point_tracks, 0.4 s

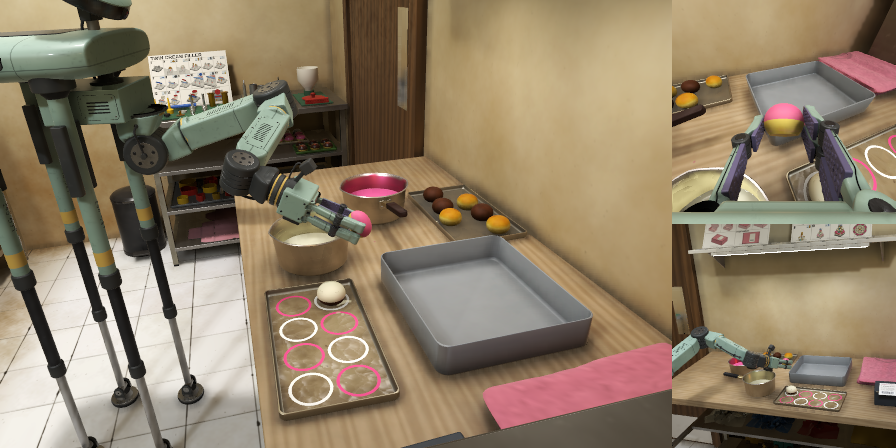R 37 0 964, 91 41 1, -19 44 -88, 47. Base. Camera 556, -5 -90 -43
0: (297.6, 198.1, 0.963)
1: (356.4, 215.9, 0.993)
2: (351.2, 230.8, 0.934)
base: (0.000, 0.000, 0.000)

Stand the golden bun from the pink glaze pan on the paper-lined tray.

0: (281.8, 229.6, 0.883)
1: (346.7, 249.1, 0.908)
2: (338.7, 267.3, 0.850)
